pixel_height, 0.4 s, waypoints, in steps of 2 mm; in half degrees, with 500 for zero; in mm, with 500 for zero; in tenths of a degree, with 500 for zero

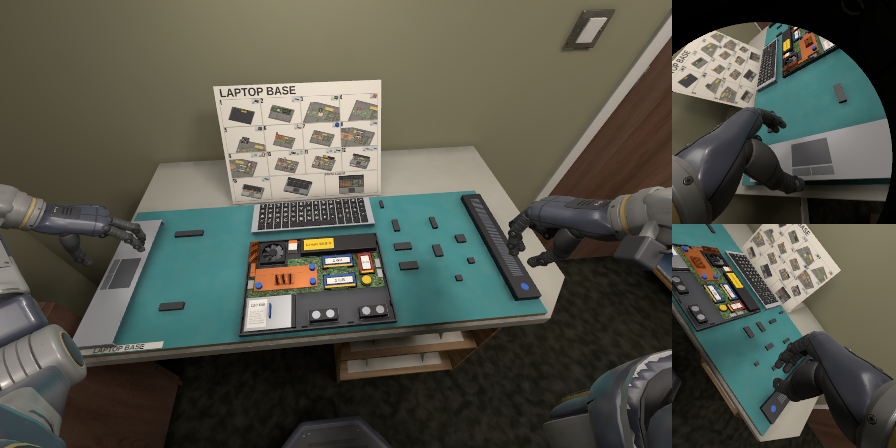R 314 389 271, 0 100 0, -50 0 86, 13, tips 15 33 125, 24 61 126, 6 61 125, -10 40 66, -22 39 60. L -468 497 348, 1 100 1, -91 1 -42, 85, tips 15 3 124, 23 -96 126, 6 -97 125, -10 -40 66, -21 -39 59. Base. Camera 1430, 0 76 65, 100 0 0

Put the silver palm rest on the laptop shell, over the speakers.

R526253521500500500499t500500500m500500500r500500500l501500499 L114263456500540498499t500500500i500500500m500500500r500501500l500500500 B500500500
